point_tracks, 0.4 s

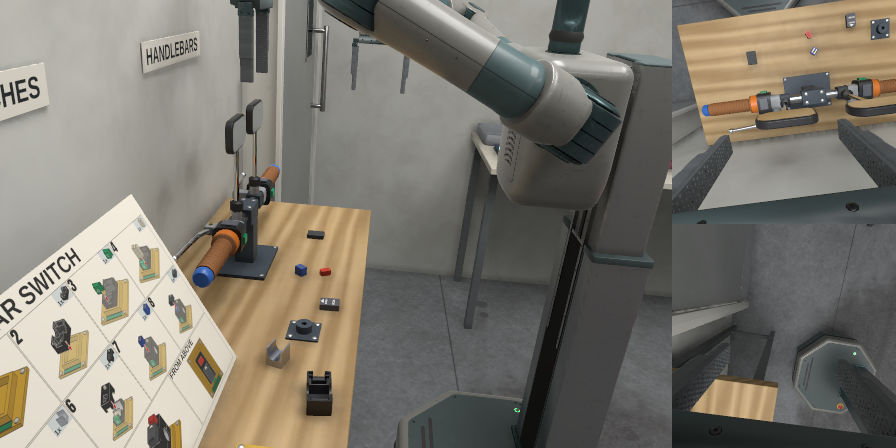R 121 -391 1607, -6 92 38, 99 9 -6, 128. L -163 -307 1127, -5 92 39, -8 38 -92, 128. Base. Camera 553, 6 -92 -39
0: (381.0, 42.4, 1.561)
1: (351.4, 84.3, 1.612)
2: (403.0, 88.2, 1.603)
10: (253.9, 6.0, 1.080)
11: (245.5, 75.2, 1.058)
12: (261.4, 65.6, 1.195)
base: (0.000, 0.000, 0.000)

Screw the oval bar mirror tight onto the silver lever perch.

done
